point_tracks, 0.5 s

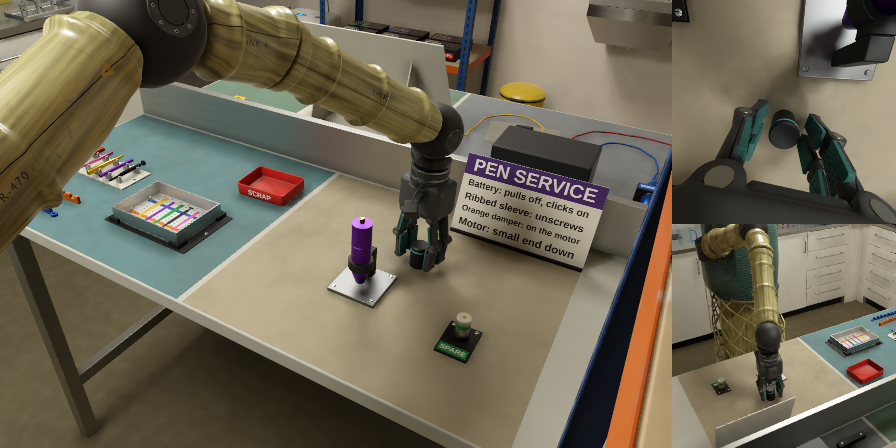R 150 46 1002, -2 83 56, -71 -41 58, 50. Base. Camera 632, 1 -83 -56
0: (426.6, 191.0, 0.935)
1: (435.0, 257.7, 0.981)
2: (403.9, 240.7, 1.022)
base: (0.000, 0.000, 0.000)

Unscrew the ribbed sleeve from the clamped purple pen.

0: (429.0, 144.6, 0.884)
1: (437.7, 217.3, 0.930)
2: (404.9, 201.1, 0.971)
